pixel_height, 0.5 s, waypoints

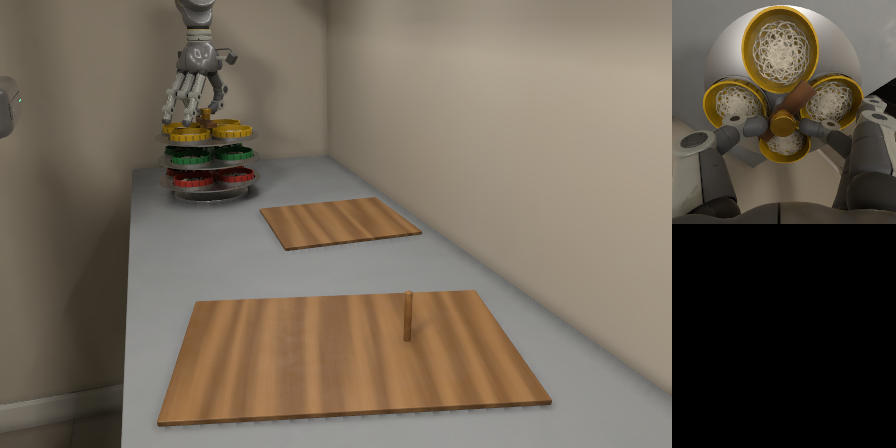R -333 223 1480, 0 100 0, -44 0 -90, 39, tips 0 -33 158, 30 107 171, 0 29 160, -30 106 170. Base. Camera 434, 0 33 94, 100 1 0

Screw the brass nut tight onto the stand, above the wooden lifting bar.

R204113211501377500502t500500500i500513490m500501500r500518487 B500500499
